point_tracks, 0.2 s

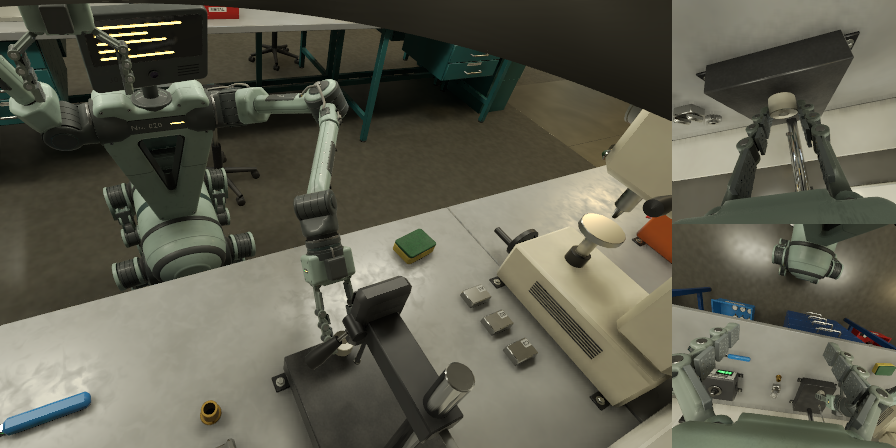R -418 -216 649, -13 69 71, 89 -22 39, 116. L 13 206 704, 20 98 8, 90 -21 38, 37. Camera 736, 13 -69 -71
0: (59.4, 18.0, 0.564)
1: (37.7, 98.6, 0.622)
2: (130.6, 90.8, 0.675)
10: (328.8, 272.5, 0.694)
11: (355.9, 331.2, 0.714)
12: (327.7, 341.5, 0.693)

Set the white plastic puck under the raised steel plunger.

0: (59.5, 18.1, 0.564)
1: (37.8, 98.6, 0.622)
2: (130.6, 90.8, 0.675)
10: (329.8, 275.4, 0.691)
11: (354.7, 335.2, 0.710)
12: (331.3, 343.8, 0.692)
